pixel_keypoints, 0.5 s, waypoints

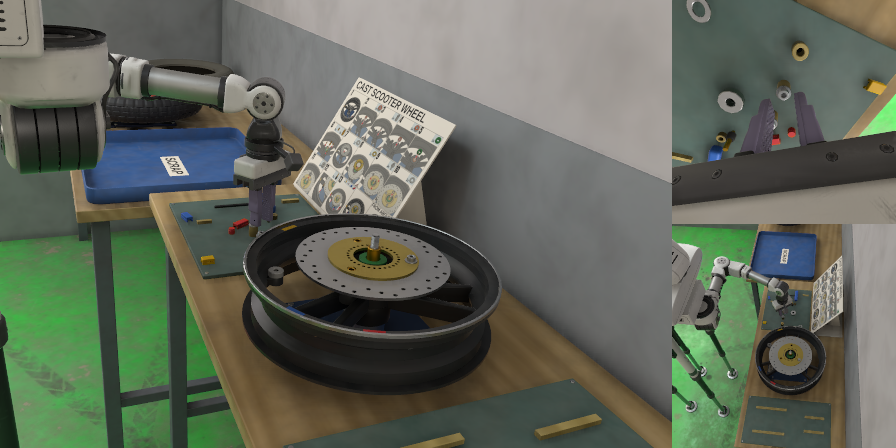R -140 -14 1203, -8 91 40, -54 30 -78, 24. Base. Camera 541, 8 -91 -40

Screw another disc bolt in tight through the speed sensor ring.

R428415509433500508418509509 B500500500
